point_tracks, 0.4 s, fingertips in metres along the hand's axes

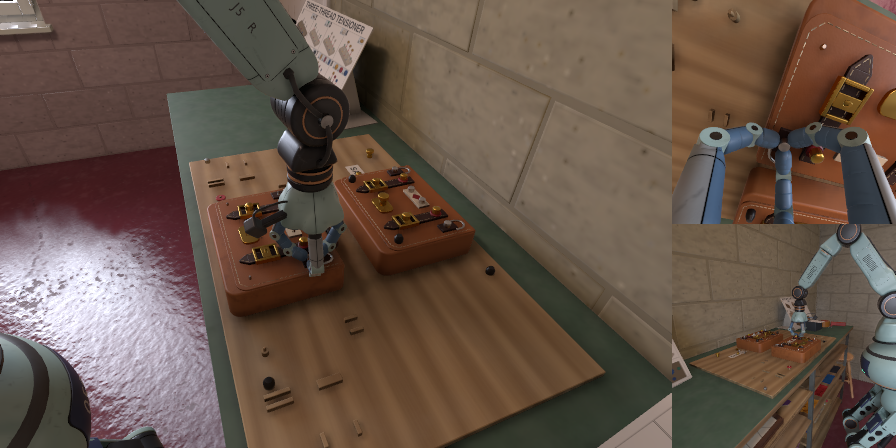R -39 58 614, -3 78 63, -20 -62 76, 12, tips 0 -14 132, 12 7 132, -12 6 132. Base. Camera 503, 3 -78 -63
0: (309.4, 197.4, 0.539)
1: (311.8, 267.6, 0.602)
2: (308.7, 253.3, 0.626)
3 thumb: (0.000, -0.014, 0.132)
4 index: (0.012, 0.007, 0.132)
5 middle: (-0.012, 0.006, 0.132)
base: (0.000, 0.000, 0.000)

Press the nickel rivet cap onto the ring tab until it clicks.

0: (309.4, 197.4, 0.538)
1: (312.3, 269.8, 0.598)
2: (308.3, 251.2, 0.630)
3 thumb: (0.000, -0.019, 0.133)
4 index: (0.017, 0.009, 0.132)
5 middle: (-0.016, 0.009, 0.133)
